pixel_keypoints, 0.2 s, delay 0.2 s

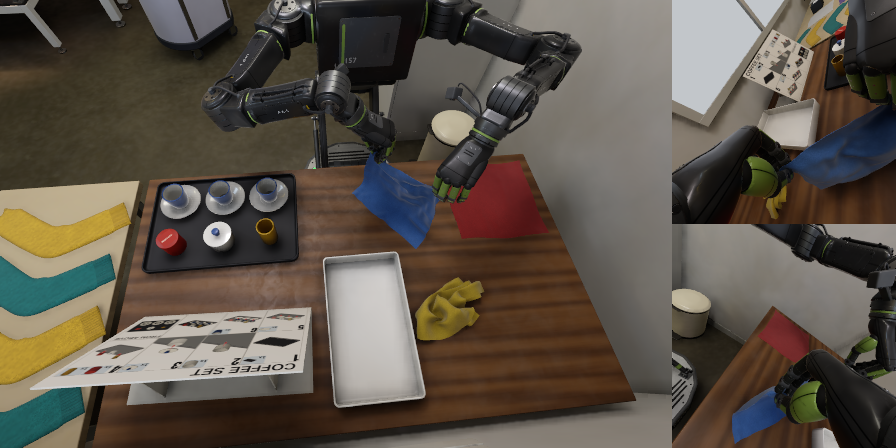R 102 -190 785, 2 44 90, 100 -2 -2, 0, tips 16 43 123, 21 55 126, 4 52 124, -12 49 122, -28 51 109. L 244 -74 699, 2 53 85, 70 -62 36, 0, tips 15 -44 123, 22 -54 126, 4 -50 124, -13 -47 122, -28 -49 110. Base. Camera 802, 1 -44 -90

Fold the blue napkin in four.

R549339542537390536548390537t501515494i499488495m501497499r500500500l500500500 L623395549610446542605453542t502484492i498511495m500504499r500500500l500500500 B500500500
